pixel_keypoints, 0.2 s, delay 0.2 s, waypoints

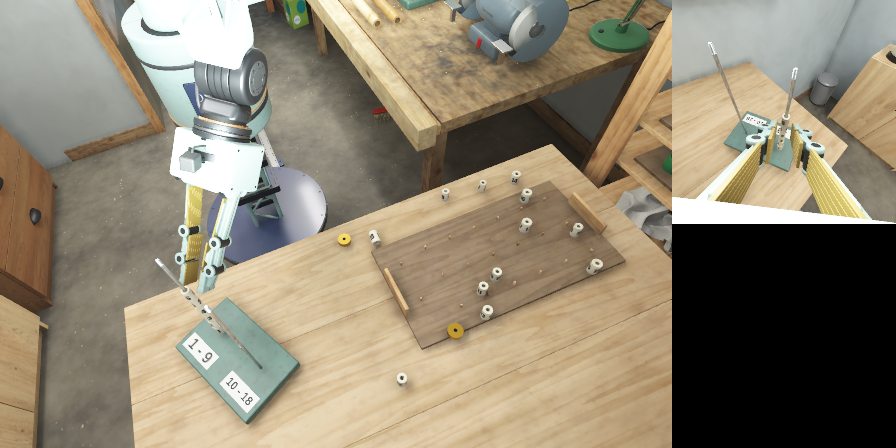R -237 87 719, -23 94 24, -89 -31 34, 28. Camera 805, -12 -57 -81

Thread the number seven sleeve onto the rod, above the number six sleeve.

R389455520388560519367547519
